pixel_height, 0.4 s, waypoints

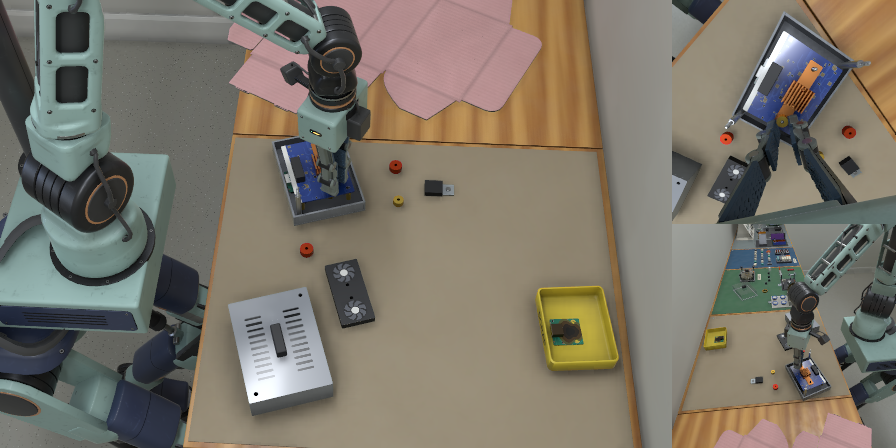R -13 1116 851, 0 100 0, 49 0 87, 16. Base. Camera 1176, -1 82 57, 100 1 0

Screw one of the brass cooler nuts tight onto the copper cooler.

R330178060500598500499 B500500500
